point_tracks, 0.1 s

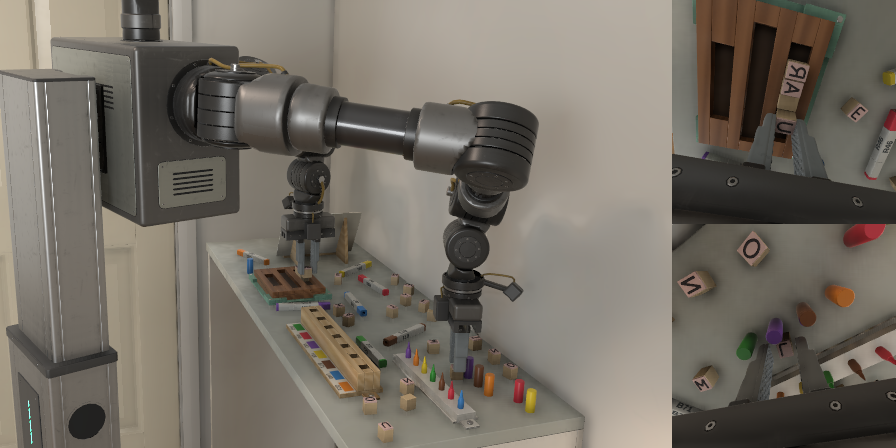R 208 233 1334, -2 97 25, 4 26 -97, 26. L -64 98 1735, -2 97 25, 94 -7 33, 19. Base. Camera 597, 3 -97 -26
0: (461.2, 292.9, 1.304)
1: (454.2, 353.6, 1.357)
2: (459.4, 365.0, 1.312)
10: (307.1, 214.6, 1.704)
11: (314.7, 266.2, 1.741)
12: (298.0, 267.7, 1.729)
base: (0.000, 0.000, 0.000)

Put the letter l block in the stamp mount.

0: (461.0, 297.5, 1.306)
1: (454.1, 358.0, 1.359)
2: (459.2, 369.5, 1.314)
10: (307.1, 217.6, 1.708)
11: (312.4, 269.3, 1.743)
12: (300.4, 270.3, 1.734)
